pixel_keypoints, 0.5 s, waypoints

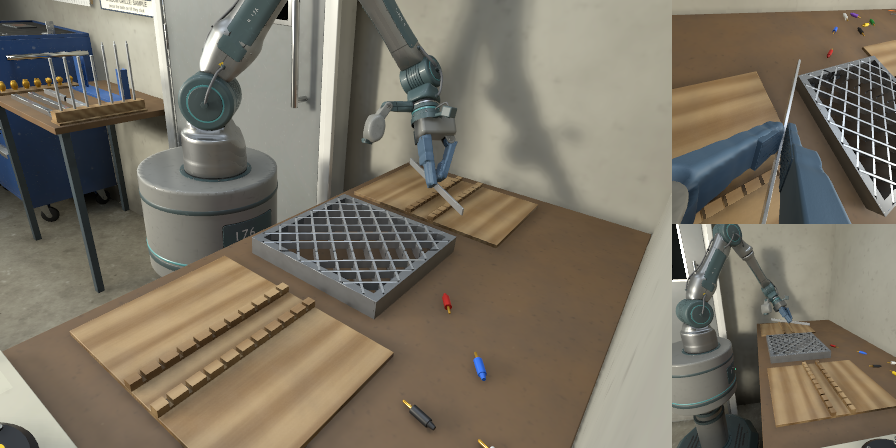R 213 -93 980, 8 98 -20, -98 3 -22, 3. Base. Camera 1273, 6 -88 -47

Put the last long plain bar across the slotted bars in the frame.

R591370428580451424573449433 B500500500
